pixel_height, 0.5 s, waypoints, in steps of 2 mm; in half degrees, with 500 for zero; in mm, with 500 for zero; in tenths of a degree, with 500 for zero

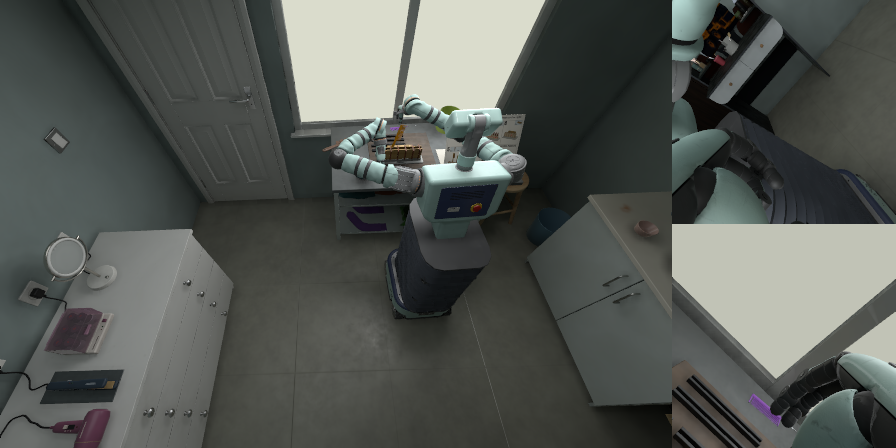R 315 969 1364, -7 99 11, -4 -11 99, 30, tips 13 18 104, 18 61 105, 4 61 106. L 189 1044 1072, 6 100 -1, -13 2 99, 18, tips 14 -18 91, 14 -61 92, 5 -37 62. Base. Camera 1996, -3 82 57, 100 4 0

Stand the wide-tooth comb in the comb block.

R416110541509463499499t500500500i500500500m500499500 L379166476500500500501t500500500i499501500m500500499
